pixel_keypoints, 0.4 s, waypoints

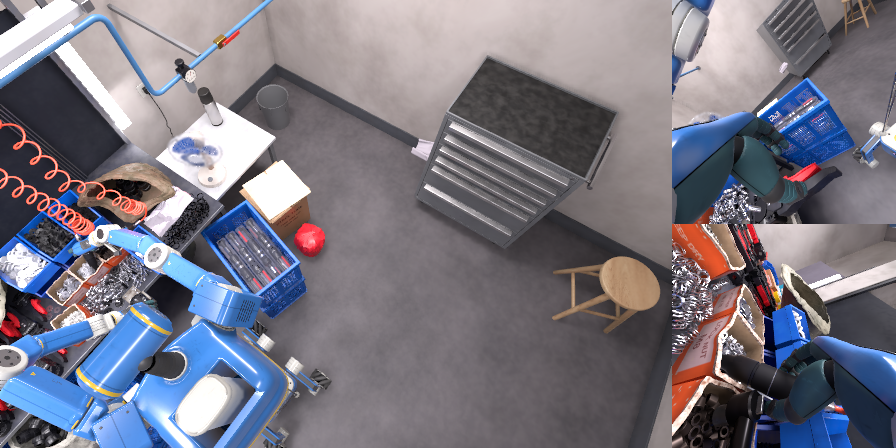R -1081 111 1546, -49 12 86, -80 34 -50, 36, tips 15 20 124, 22 71 125, 5 71 125. L -757 372 1443, 1 41 91, -61 72 -32, 54, tips 15 -12 124, 21 -81 126, 4 -82 125. Base. Camera 1559, -1 -42 -91

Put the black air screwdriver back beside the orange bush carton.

R248534499256534497246539501t504523494i499487497m499494498 L297627499307645501319627498t500500500i500501500m500500500 B500500500
